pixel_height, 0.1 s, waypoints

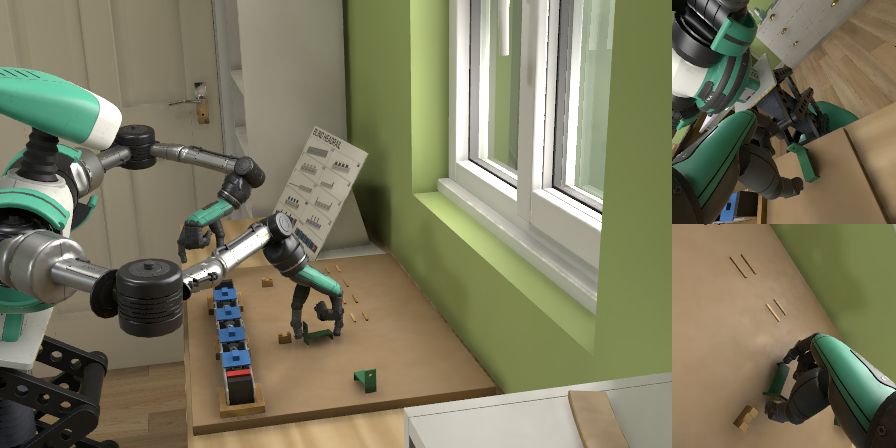R -58 647 1414, -6 98 -19, 92 13 38, 41, tips 15 8 124, 15 85 125, 6 43 74, -10 40 66, -22 39 60. L -328 606 1740, -8 98 -20, 92 15 37, 41, tips 15 -8 125, 15 -85 125, 6 -43 74, -10 -40 66, -21 -40 59. Base. Camera 686, -1 30 96, 100 4 0

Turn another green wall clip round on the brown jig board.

R317330039500500500498t500503500i500498500m500500500r500500500l501500499 L200256080500499500499t500500500i500500500m500500500r500499499l500500500 B500500500
